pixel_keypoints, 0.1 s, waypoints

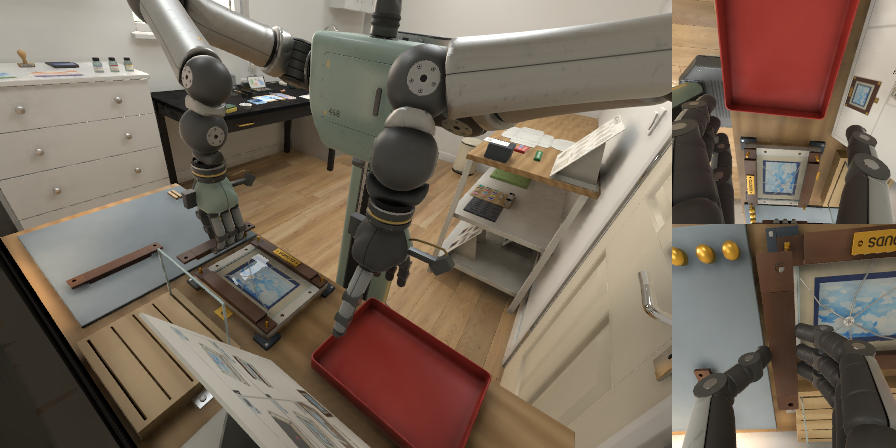R -252 30 652, -11 82 57, 79 41 -44, 22, tips 0 -21 145, 23 19 146, 0 19 147, -23 19 147. L 51 115 480, -11 82 56, -60 39 -70, 126, tips 0 76 145, 23 -74 146, 0 -74 147, -23 -70 150. Base. Camera 498, 11 -82 -56

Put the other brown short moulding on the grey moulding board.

R324446464333518462340527472t500517494i500491497m500490497r500491497 L546517499504650499553573499t500500500i500500500m500500500r500495497 B500500500
